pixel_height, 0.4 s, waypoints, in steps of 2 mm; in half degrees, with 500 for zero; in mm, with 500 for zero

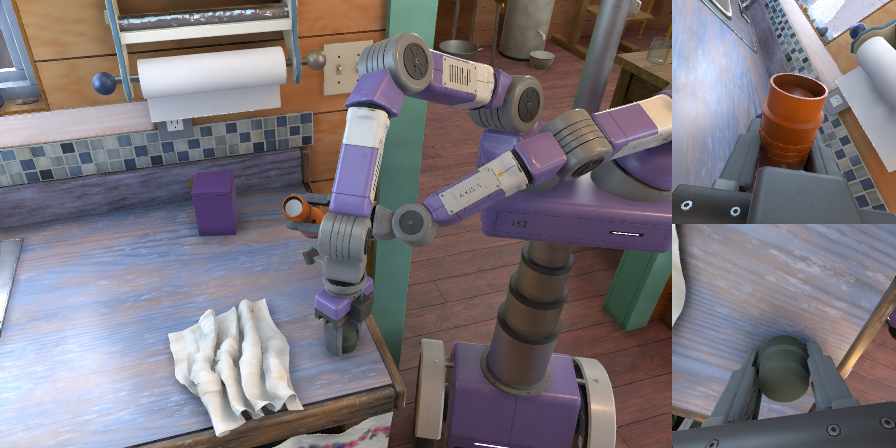R 17 752 682, 1 100 0, 65 0 76, 45. L -71 613 867, -94 10 32, 16 -70 69, 43. Camera 1676, 0 59 80, 100 0 0

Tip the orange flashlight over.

R343338461500500500518 L295211532501500500490
